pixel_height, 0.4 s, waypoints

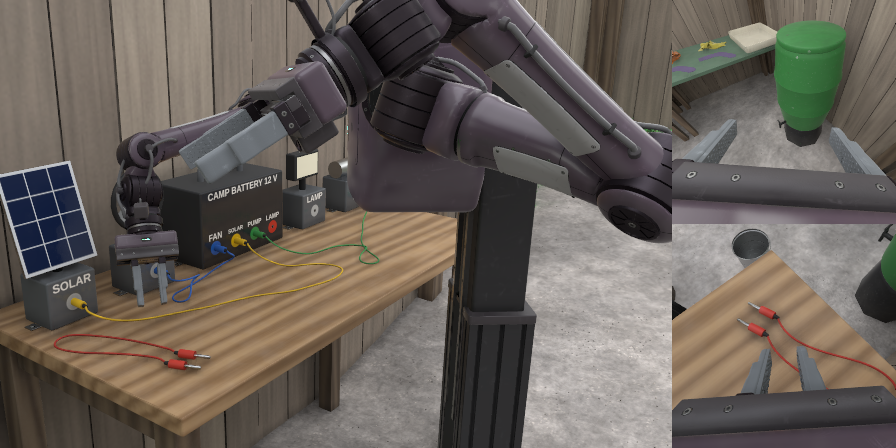R -327 540 1199, 19 82 -54, -94 0 -33, 30. L -112 139 604, -80 50 -33, -31 14 94, 110. Base. Camera 635, 1 31 95, 100 -2 0

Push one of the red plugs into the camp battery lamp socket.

R166316073500449500500 L203158496 B500500500
